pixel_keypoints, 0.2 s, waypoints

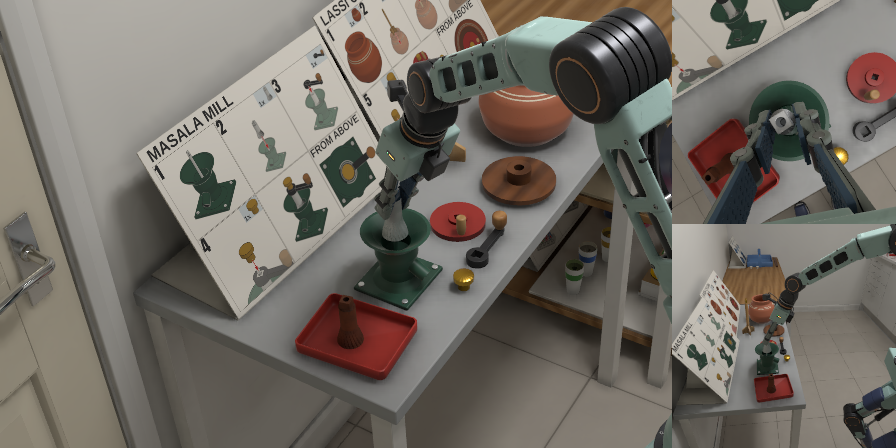R 86 -34 1665, -17 52 84, 79 -44 43, 23. Camera 1202, -9 -77 -64

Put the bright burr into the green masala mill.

R575413508549487509566474506
